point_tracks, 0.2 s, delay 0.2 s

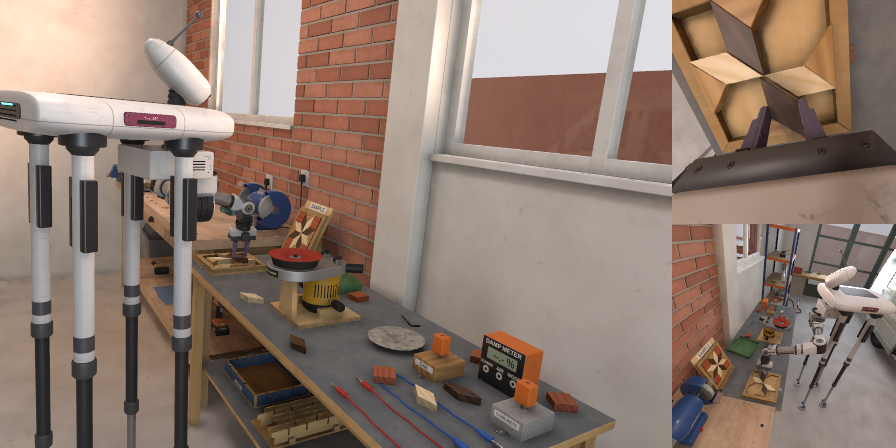R -415 129 2208, -18 92 34, 85 -3 53, 39. Base. Camera 646, 9 -98 -19
0: (242.1, 227.4, 2.167)
1: (232.3, 253.3, 2.193)
2: (245.3, 252.5, 2.224)
base: (0.000, 0.000, 0.000)

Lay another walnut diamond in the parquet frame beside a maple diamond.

0: (242.1, 231.4, 2.171)
1: (233.6, 257.2, 2.200)
2: (244.1, 256.4, 2.225)
